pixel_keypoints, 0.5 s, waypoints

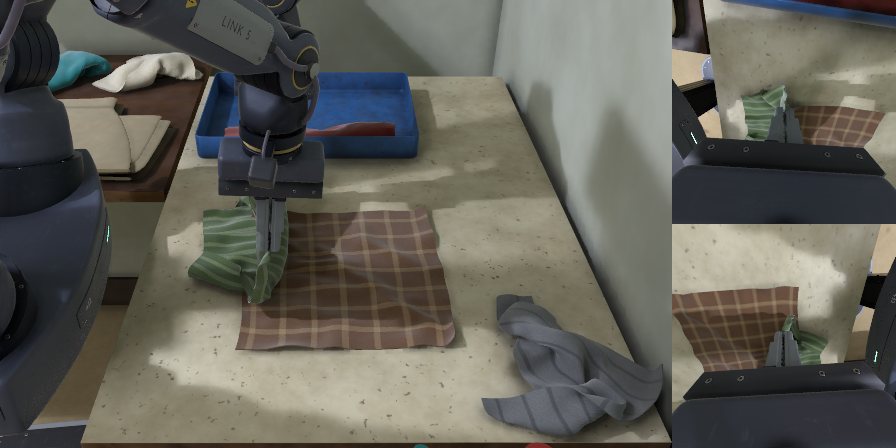R -77 17 805, -8 81 59, -100 -3 -9, 2. L -90 -126 1003, -9 80 59, 99 4 10, 3. Base. Camera 611, 0 -81 -59

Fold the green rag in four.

R507396515502528514481525513 L495261514493376513475373512
